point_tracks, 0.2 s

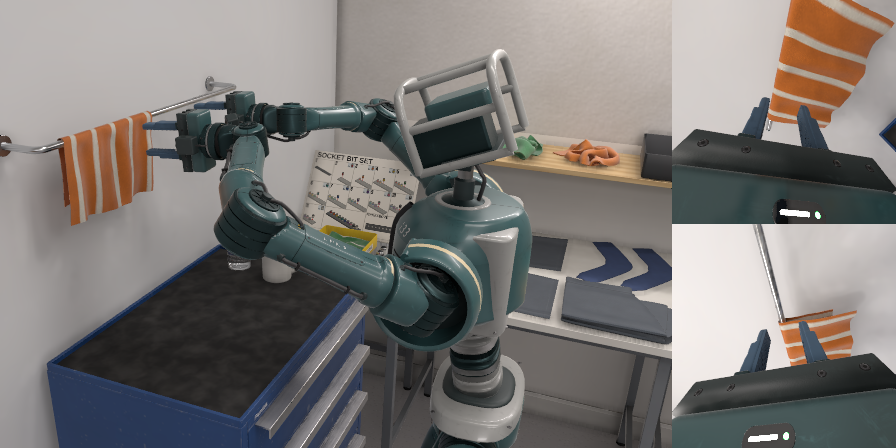R -290 -229 1472, -95 -7 31, 5 93 35, 41. L -353 -163 1307, -95 -7 31, 5 93 36, 40. Base. Camera 973, 2 -93 -37
0: (251.7, 118.3, 1.436)
1: (199.4, 103.2, 1.462)
2: (202.7, 131.2, 1.483)
10: (207.0, 140.1, 1.270)
11: (153.7, 153.3, 1.318)
12: (149.1, 122.8, 1.297)
base: (0.000, 0.000, 0.000)

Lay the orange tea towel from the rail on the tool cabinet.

0: (251.8, 118.3, 1.436)
1: (199.5, 103.2, 1.462)
2: (202.9, 131.1, 1.484)
10: (207.2, 140.0, 1.271)
11: (153.8, 153.2, 1.319)
12: (149.3, 122.7, 1.297)
base: (0.004, 0.027, -0.019)
